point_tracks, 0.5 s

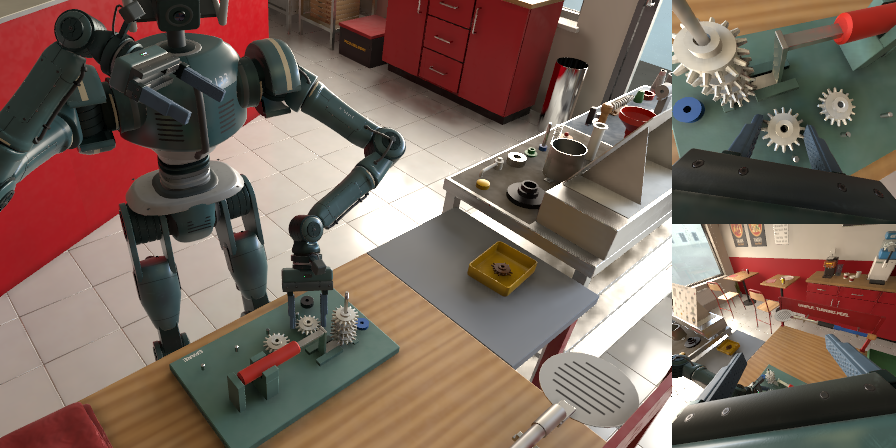R -209 -186 869, 86 50 2, -25 46 -86, 110. L -62 219 1260, 2 100 5, -99 3 -13, 57. Base. Camera 977, 5 -79 -61
0: (131.2, 62.5, 0.866)
1: (217.1, 91.5, 0.924)
2: (178.6, 114.6, 0.813)
10: (305.9, 267.5, 1.255)
11: (289.7, 321.9, 1.255)
12: (324.3, 320.2, 1.265)
base: (0.000, 0.000, 0.000)

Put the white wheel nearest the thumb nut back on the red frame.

0: (131.1, 62.7, 0.866)
1: (217.0, 91.6, 0.924)
2: (178.6, 114.8, 0.813)
10: (305.3, 265.1, 1.250)
11: (291.9, 319.8, 1.251)
12: (322.4, 317.9, 1.261)
